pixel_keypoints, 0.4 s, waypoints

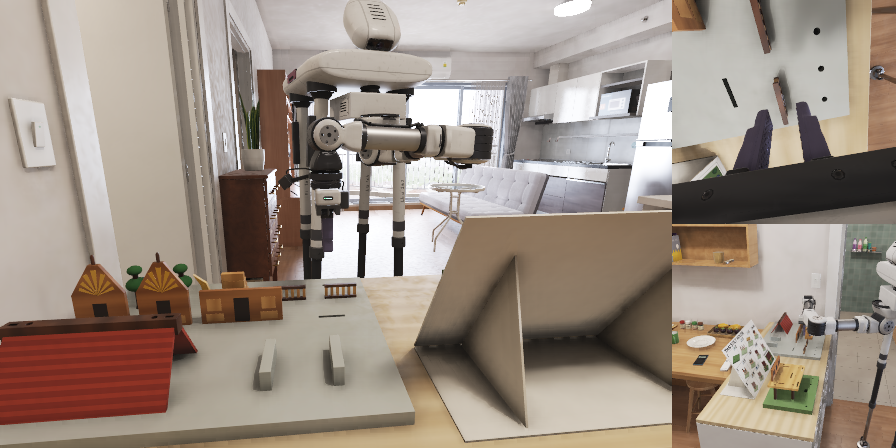R -18 42 711, 1 97 23, -9 -23 97, 26. Base. Camera 344, -1 -97 -23

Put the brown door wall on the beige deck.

R489444500491532500490523500 B519425501
